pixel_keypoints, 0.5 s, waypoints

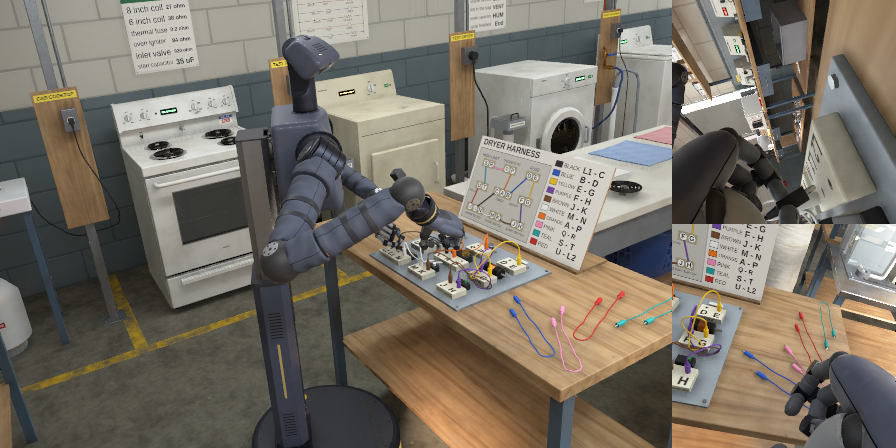R 244 55 1375, -1 74 67, 96 -18 21, 14, tips 17 27 106, 17 67 108, 7 44 74, -10 41 66, -22 39 60. L 214 67 1927, 70 59 -40, 66 -31 69, 0, tips 21 -36 106, 19 -56 108, 7 -46 61, -10 -44 55, -22 -43 50. Base. Camera 865, -8 -92 -38

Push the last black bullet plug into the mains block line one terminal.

R608475500t500500500i500500500m500500499r500500499l500500500 L537500502565530500562532504t500490495i502510494m500501501r500500500l501500501 B500500500
